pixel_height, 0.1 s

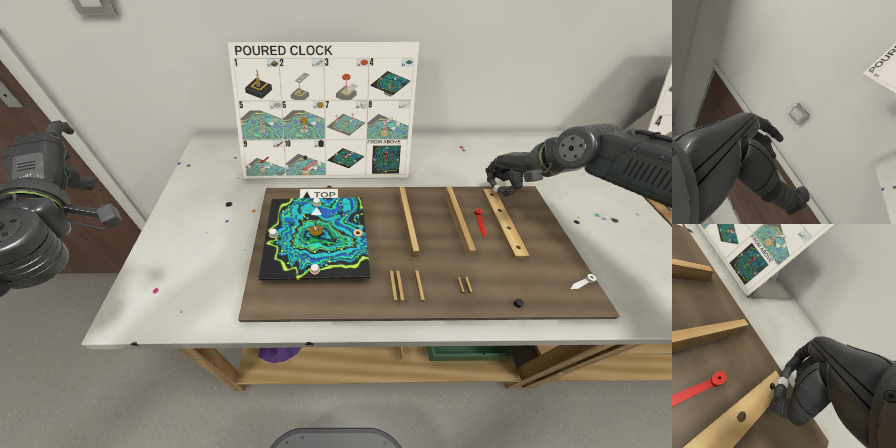R 365 458 486, 0 100 0, -35 0 94, 4, tips 15 27 90, 15 49 92, 5 38 53, -8 35 48, -18 35 44. L -405 283 375, -28 57 77, 19 82 -54, 45, tips 13 0 102, 13 -79 103, 5 -37 62, -8 -34 55, -18 -33 51. Base. Head 0 50. Camera 499, 0 77 64, 100 0 0

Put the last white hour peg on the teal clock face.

R484186061500500500496t501506498i501493496m500499500r500500500l500500500 L078155216500500500499t501499500i500500500m500500501r500500500l500500500 B500500500 E500500
